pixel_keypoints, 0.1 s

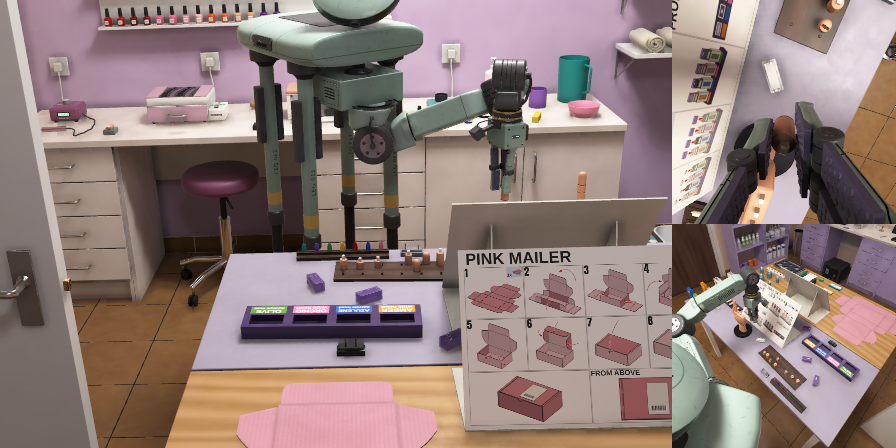R 376 -91 1786, 3 92 38, -29 -36 89, 16. Base. Camera 830, -4 -92 -38

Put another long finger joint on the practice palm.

R691351497690430502685426494 B500500500
